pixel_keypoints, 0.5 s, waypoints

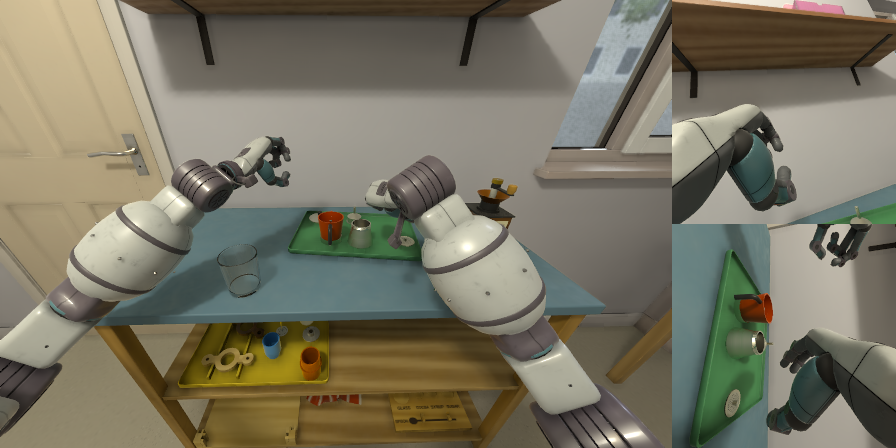R 165 -38 630, 52 26 82, -68 -46 57, 77, tips 21 9 153, 34 107 155, 9 107 154. L -137 -162 659, 53 14 84, 2 98 -18, 16, tips 24 -33 133, 26 -83 135, 9 -54 93. Camera 1303, 0 -88 -47

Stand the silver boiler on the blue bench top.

R511435694531493612517475635t500500500m500500500 L437388539464425538465413535t500501500i500500500m500500500
